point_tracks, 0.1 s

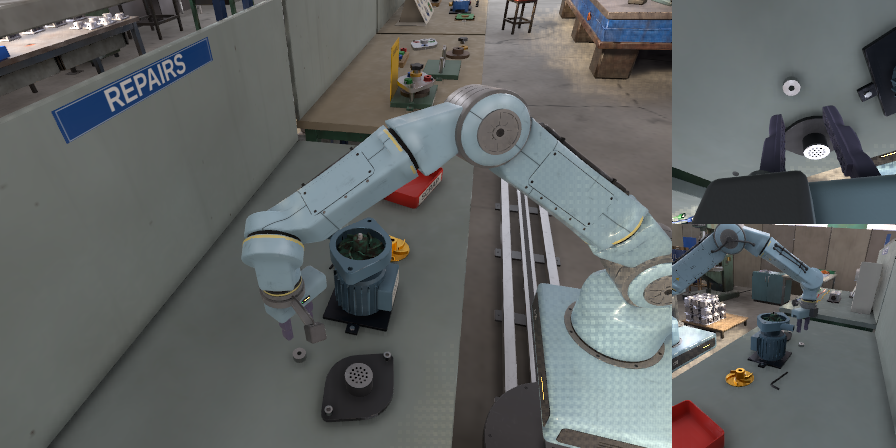R -78 180 697, 5 80 60, 67 -47 58, 37. Camera 648, -6 -79 -61
0: (279.9, 278.3, 0.625)
1: (276.6, 339.9, 0.681)
2: (301.0, 319.2, 0.713)

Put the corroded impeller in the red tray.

0: (280.7, 251.0, 0.599)
1: (278.1, 318.3, 0.653)
2: (301.8, 296.2, 0.689)
